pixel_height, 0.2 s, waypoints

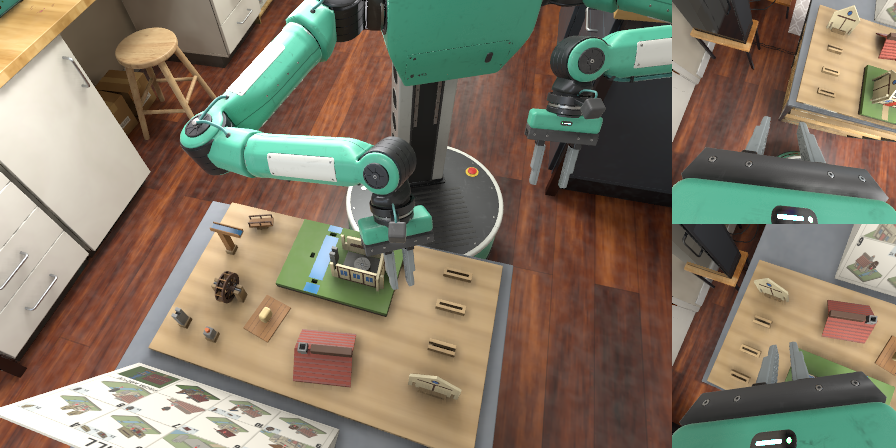R 49 686 352, 9 88 -46, -98 -1 -21, 17. L 333 662 533, -13 85 -52, -97 0 23, 40. Camera 848, -8 82 57, 100 9 0

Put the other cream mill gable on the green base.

R411300161501468499504 L548178186500500500500
